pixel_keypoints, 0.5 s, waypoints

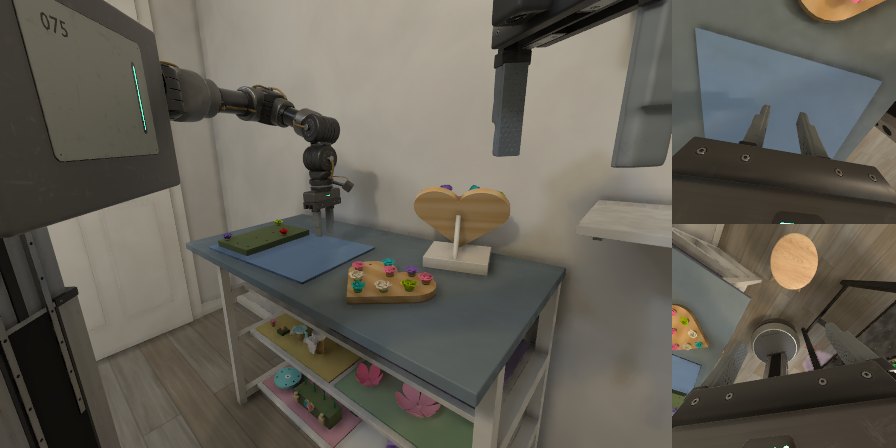R 153 -57 219, 5 96 26, 4 26 -97, 110. L -34 19 928, 5 97 25, -65 23 -73, 38. Camera 345, -5 -97 -26

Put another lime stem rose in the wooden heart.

R744105500666377500811379500 L455437672452491670464486665
